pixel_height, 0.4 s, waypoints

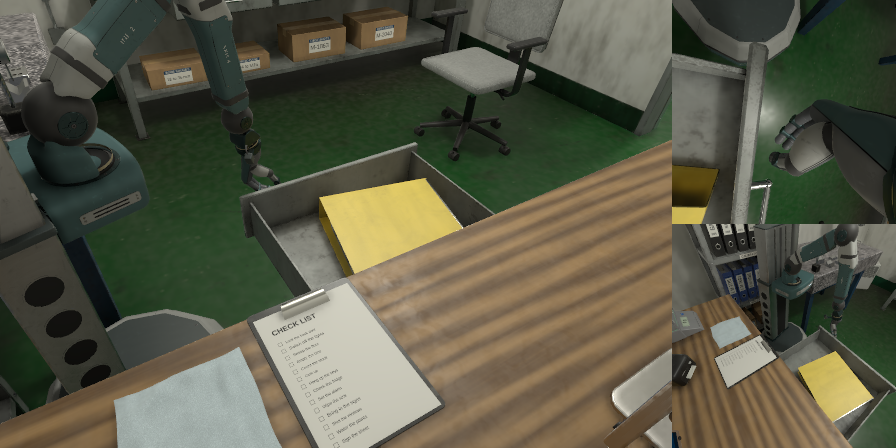R -154 746 1019, 73 67 8, -67 71 21, 14, tips 15 33 123, 21 61 124, 4 63 124. Camera 826, 1 65 76, 100 -2 0

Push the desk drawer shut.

R286206066505524496505t500497501i500503501m500502501
